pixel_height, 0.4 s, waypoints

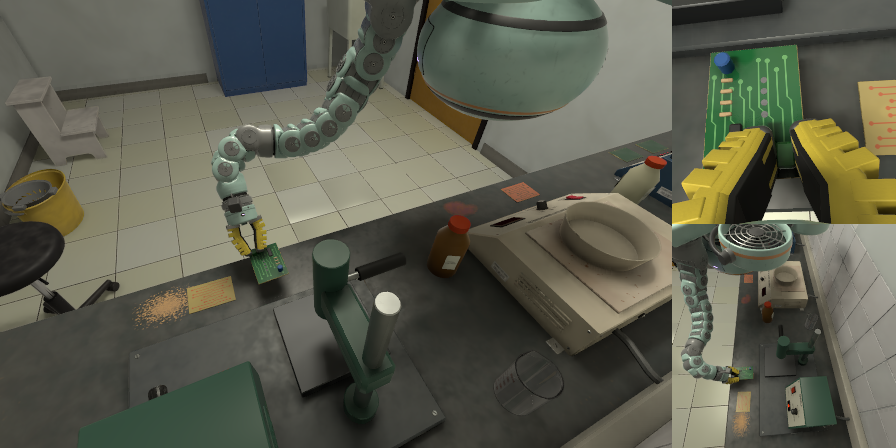R -176 570 481, 33 71 -62, -88 0 -47, 8. Camera 640, 2 71 71, 100 -3 0

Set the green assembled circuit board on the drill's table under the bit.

R277263083500499499495
